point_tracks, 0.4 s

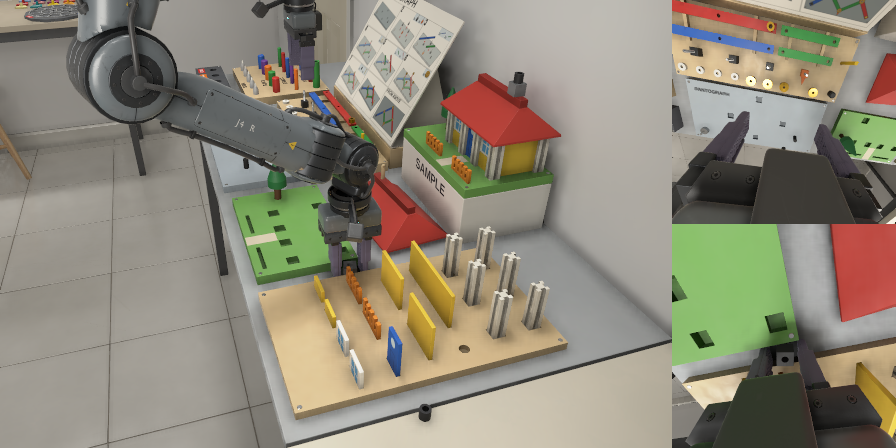R 23 74 989, 1 83 55, 97 -15 21, 37. L -77 -349 1275, 1 83 55, 30 53 -80, 94. Base. Camera 611, -1 -83 -55
0: (348.6, 206.9, 0.923)
1: (332.3, 269.0, 0.983)
2: (364.4, 263.4, 0.995)
10: (298.0, 9.4, 1.208)
11: (307.1, 73.9, 1.229)
12: (294.2, 57.9, 1.320)
base: (0.000, 0.000, 0.000)

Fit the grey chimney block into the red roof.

0: (348.9, 206.8, 0.923)
1: (343.0, 267.0, 0.987)
2: (354.4, 265.0, 0.991)
10: (298.0, 9.3, 1.208)
11: (307.1, 73.8, 1.229)
12: (294.2, 57.9, 1.320)
